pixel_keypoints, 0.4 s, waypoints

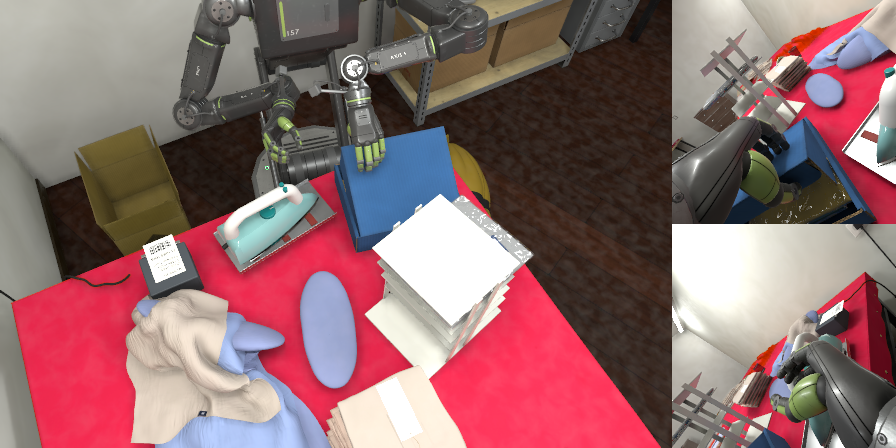R -111 -188 1412, 58 68 -44, -81 50 -30, 23, tips 15 28 124, 21 66 125, 4 66 125, -13 66 122, -27 68 110. L 61 -161 1418, 6 68 73, -21 -71 67, 48, tips 14 -12 124, 21 -74 125, 4 -76 125, -12 -71 122, -28 -72 109. Base. Camera 1309, -1 -51 -86

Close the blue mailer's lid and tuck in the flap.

R430344500463380500447394499t500500500i500500500r500500500l500500500 L519348538520402525524418526t500498500i500501500m500502500r500500500l500500500 B500500500
